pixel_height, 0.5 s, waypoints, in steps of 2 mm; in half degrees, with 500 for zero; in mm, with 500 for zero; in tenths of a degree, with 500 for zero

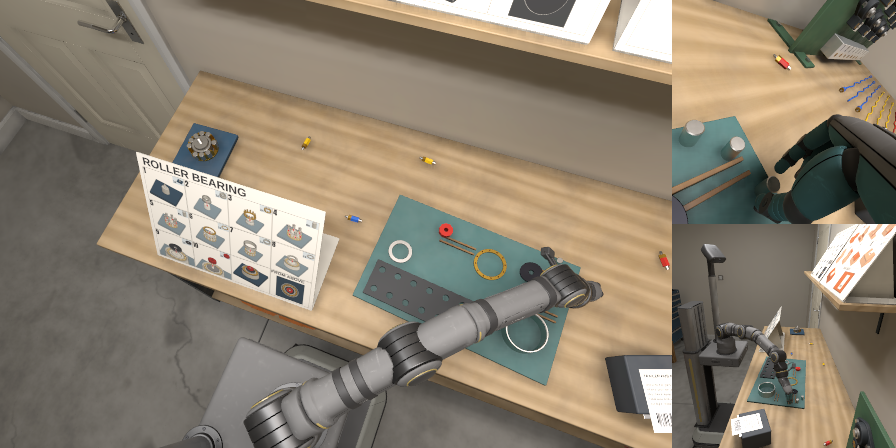R 478 956 196, 0 100 9, 100 0 -4, 14, tips 13 21 105, 13 58 106, 6 37 62. Base. Camera 1871, -5 93 36, 100 5 0

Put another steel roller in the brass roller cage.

R569292456500500500490t500507500i500494500m500500500 B500500500
